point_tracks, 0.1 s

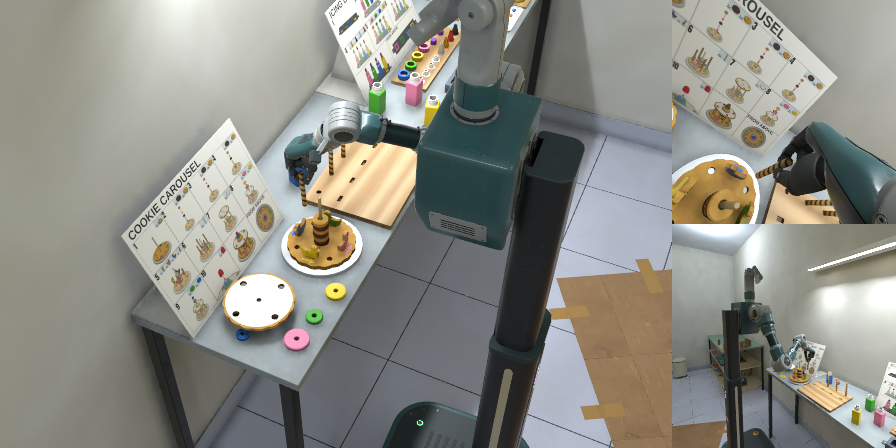R -78 -106 1998, 2 69 73, -89 -31 33, 0, tips 15 38 124, 16 59 125, 6 44 64, -10 41 57, -21 40 52. Base. Camera 1530, -2 -70 -72
0: (298.9, 138.6, 1.911)
1: (305.4, 178.8, 1.995)
2: (297.9, 176.3, 2.001)
3: (0.015, 0.038, 0.124)
4: (0.016, 0.059, 0.125)
5: (0.006, 0.044, 0.064)
6: (-0.010, 0.041, 0.057)
7: (-0.021, 0.040, 0.052)
base: (0.000, 0.000, 0.000)

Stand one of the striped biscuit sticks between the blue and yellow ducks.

0: (293.0, 154.8, 1.884)
1: (300.0, 195.0, 1.967)
2: (292.3, 192.3, 1.974)
3: (0.018, 0.055, 0.118)
4: (0.019, 0.043, 0.119)
5: (0.006, 0.045, 0.062)
6: (-0.010, 0.041, 0.056)
7: (-0.021, 0.041, 0.051)
